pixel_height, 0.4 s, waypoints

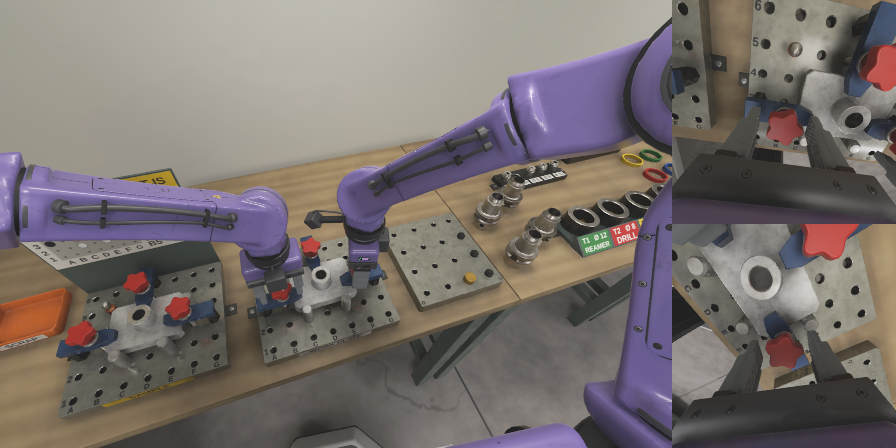R 46 516 323, 0 100 0, 1 0 100, 58. L -106 515 274, 0 100 0, 96 0 30, 58. Base. Camera 588, 0 76 65, 100 0 0

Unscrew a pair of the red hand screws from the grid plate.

R358267074500500500460 L280289073500500500460 B500500500
